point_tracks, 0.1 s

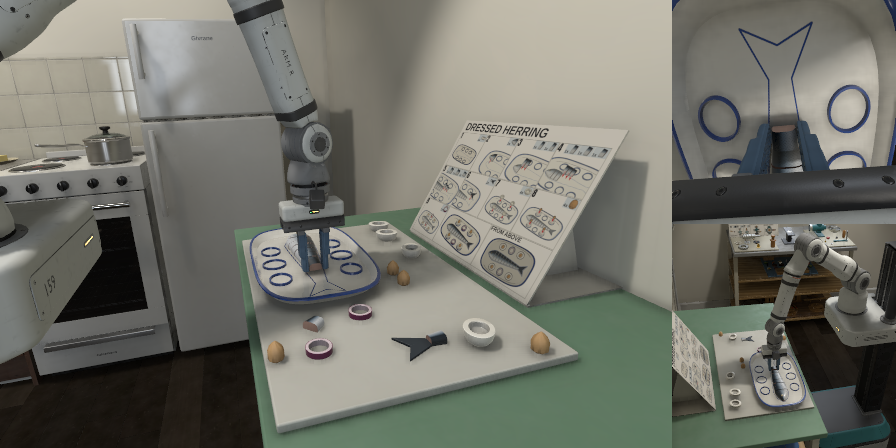R -40 73 769, 4 95 30, -96 12 -25, 27. Camera 327, -4 -96 -29
0: (309.8, 200.1, 0.733)
1: (325.8, 260.1, 0.774)
2: (301.6, 263.8, 0.763)

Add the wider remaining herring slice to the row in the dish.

0: (309.4, 201.1, 0.735)
1: (329.1, 260.4, 0.778)
2: (298.3, 265.2, 0.763)
